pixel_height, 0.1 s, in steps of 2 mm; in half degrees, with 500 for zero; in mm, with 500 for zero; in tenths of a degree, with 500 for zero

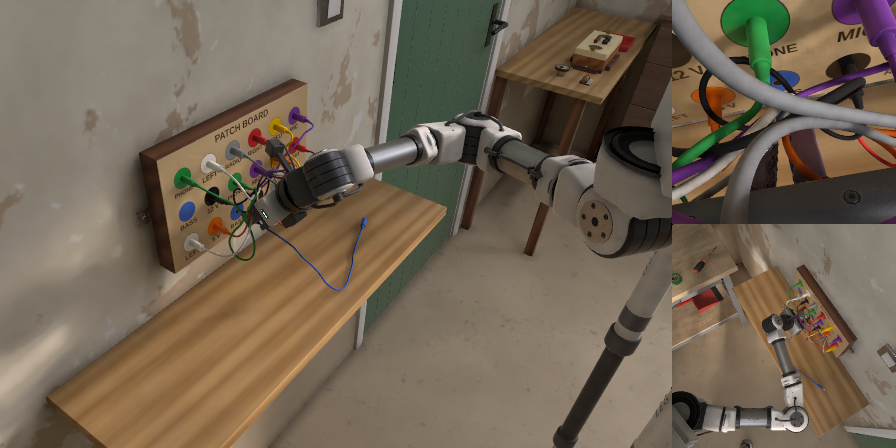R -120 614 820, -59 70 41, 57 -1 82, 12. Base. Camera 1608, 3 61 80, 100 -5 0

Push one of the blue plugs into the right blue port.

R252214497500500500488 B500500500
